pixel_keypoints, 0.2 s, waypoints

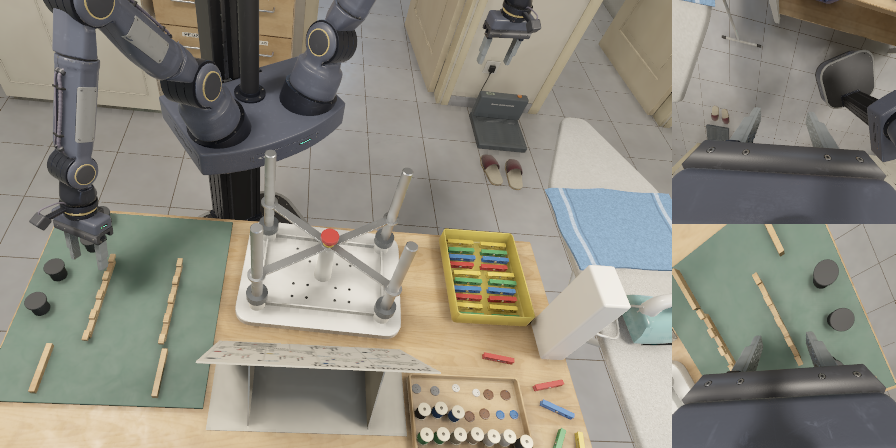R -540 75 1049, -15 82 55, -92 -31 22, 62. L 415 -433 1258, -13 60 79, -98 3 -18, 65. Base. Camera 1061, 13 -60 -79

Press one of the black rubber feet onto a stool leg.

R228482522245561516215540512 L675188500641252500671254500 B500500500
